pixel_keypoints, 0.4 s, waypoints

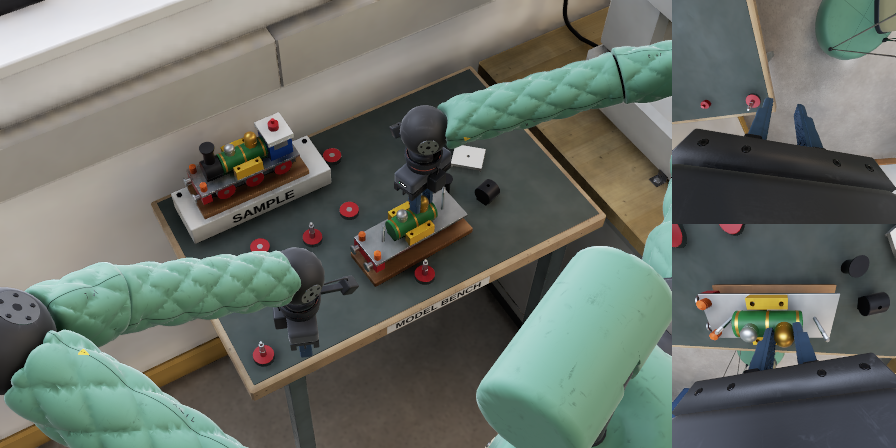R 167 -44 1780, 4 59 81, 70 -59 39, 26. L -54 201 1561, 4 58 81, 12 80 -58, 31. Base. Camera 1552, -4 -59 -81

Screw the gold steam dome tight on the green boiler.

R586407500574477499593452501 L463620500 B500500500
